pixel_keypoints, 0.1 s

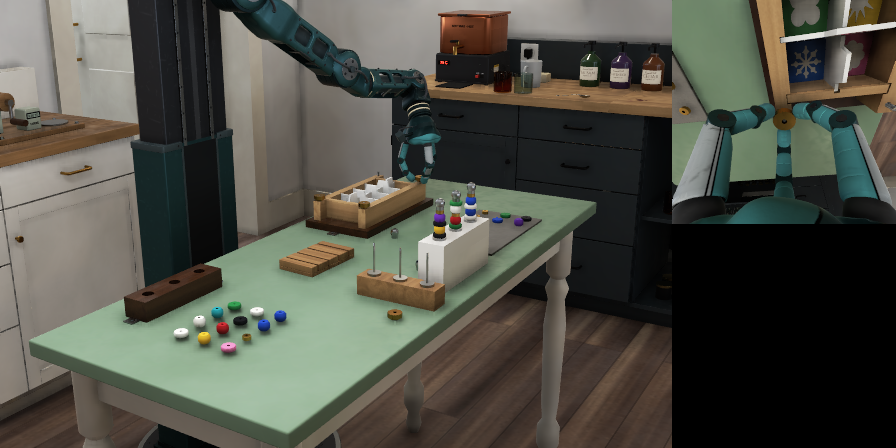R 221 -125 2245, 1 95 30, -33 -28 90, 27, tips 0 -21 152, 18 11 152, -19 11 152. Base. Camera 644, -2 -95 -30

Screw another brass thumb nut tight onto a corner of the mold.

R584360500588432499578424502t500498500i502501500m500500500 B500500500
